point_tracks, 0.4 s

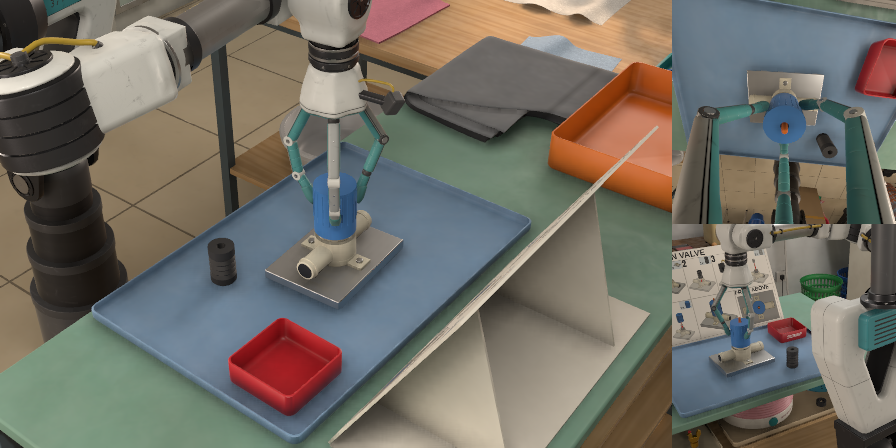R -1 -28 1279, 1 81 59, -88 29 -39, 51, tips 0 -31 199, 29 16 200, -27 16 199. Camera 843, -1 -80 -59
0: (333.4, 121.4, 1.208)
1: (357.7, 193.7, 1.293)
2: (310.0, 209.0, 1.266)
3: (0.000, -0.031, 0.199)
4: (0.029, 0.016, 0.200)
5: (-0.027, 0.016, 0.199)

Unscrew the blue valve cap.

0: (333.4, 121.1, 1.208)
1: (363.4, 197.1, 1.285)
2: (304.4, 204.9, 1.272)
3: (0.000, -0.036, 0.199)
4: (0.032, 0.019, 0.200)
5: (-0.032, 0.019, 0.199)
